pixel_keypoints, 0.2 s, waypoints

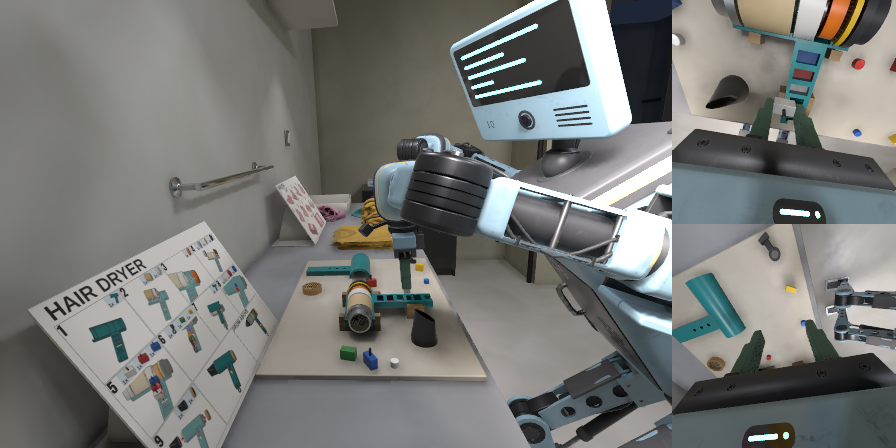R 231 -9 1021, 5 97 23, 98 0 -21, 58. L 162 132 783, 11 97 20, 13 -21 97, 29. Base. Camera 424, -5 -97 -23

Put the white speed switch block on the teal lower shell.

R575435500 L560513525563580520564590530 B500500500
